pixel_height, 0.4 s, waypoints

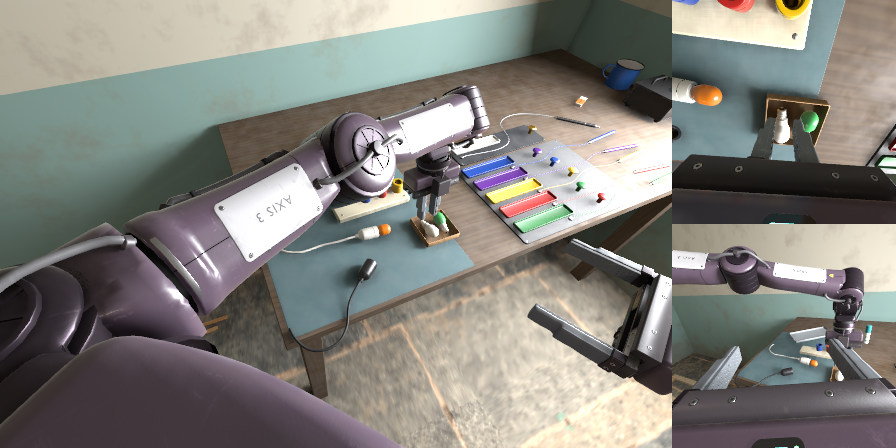R 267 338 188, -74 7 67, 67 0 74, 110. L 211 562 494, 10 98 -15, 91 -3 41, 22. Camera 614, 0 78 63, 100 0 0

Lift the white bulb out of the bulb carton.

R559279276500500500500 L425218031498505503500
